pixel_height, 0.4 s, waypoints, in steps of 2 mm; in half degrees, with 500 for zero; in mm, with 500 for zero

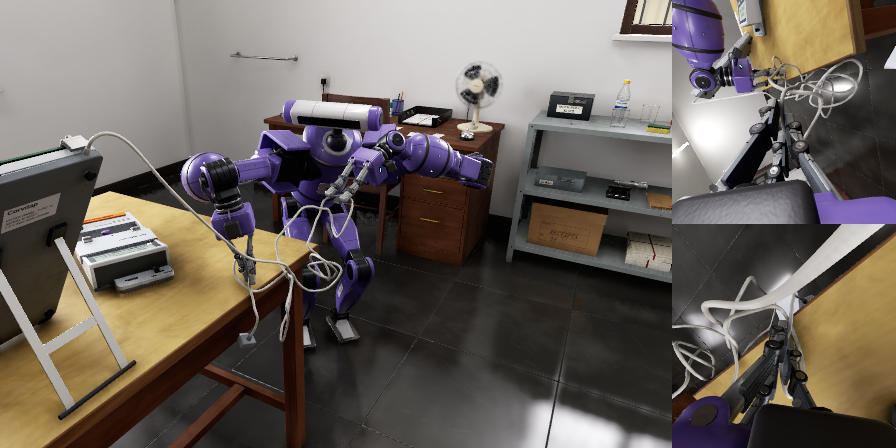R -205 582 1034, 21 97 -8, -97 20 -15, 2. L 15 457 1238, -61 41 -68, 27 91 30, 4. Camera 1376, 0 40 92, 100 -1 0

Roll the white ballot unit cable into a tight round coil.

R252264406499500498498 L338189469500500500502
